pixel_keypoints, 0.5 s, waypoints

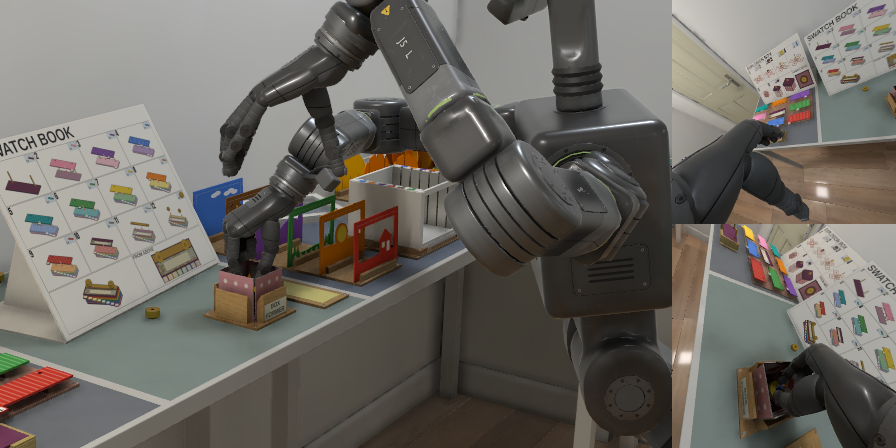R -127 82 1662, -4 96 27, -94 5 -33, 2, tips 15 35 125, 16 60 125, 7 44 64, -10 42 57, -22 41 53. L -55 -66 1246, -2 96 27, 100 4 -7, 96, tips 15 12 123, 21 -106 124, 4 -106 125, -13 -107 122, -28 -104 102. Base. Camera 1384, 2 -96 -27

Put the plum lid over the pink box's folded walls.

R417437496424554497407555496t500497500i500501500m500499508r500498506l501499504 L451249500501413500398408500 B500500500
